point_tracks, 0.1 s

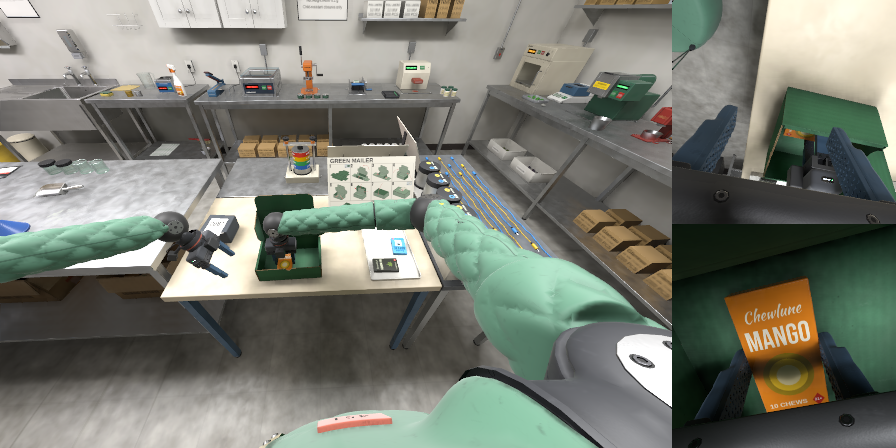R -209 153 922, -1 72 69, 100 -5 6, 58. L -373 135 769, 46 61 64, -8 -69 72, 80. Base. Camera 769, 0 -72 -69
0: (279.3, 240.7, 0.839)
1: (274.6, 260.7, 0.920)
2: (293.7, 259.6, 0.924)
10: (196.2, 243.1, 0.692)
11: (230.0, 251.1, 0.805)
12: (222.1, 275.0, 0.732)
base: (0.000, 0.000, 0.000)

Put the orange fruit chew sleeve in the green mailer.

0: (279.4, 240.7, 0.840)
1: (273.3, 260.7, 0.920)
2: (295.1, 259.5, 0.925)
10: (196.2, 243.1, 0.692)
11: (230.0, 251.1, 0.805)
12: (222.1, 275.0, 0.733)
